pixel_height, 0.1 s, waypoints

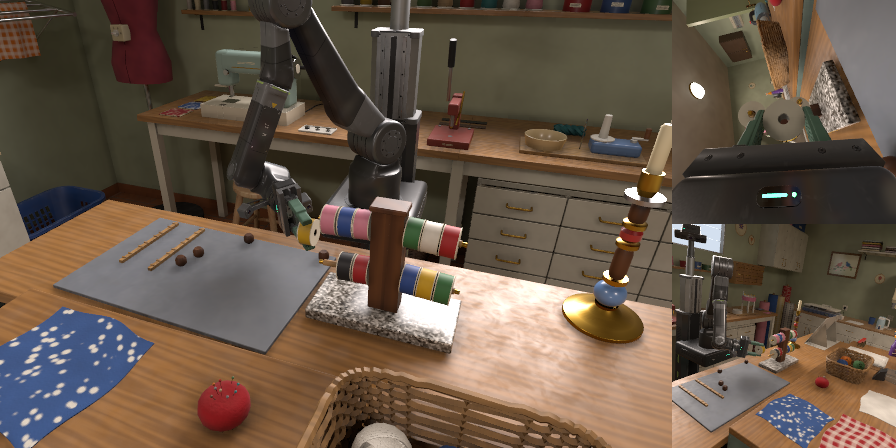R -56 446 779, 43 11 -90, 7 99 16, 52. Base. Camera 570, 0 48 88, 100 0 0

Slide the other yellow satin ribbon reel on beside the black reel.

R310231129499500496490 B500500500
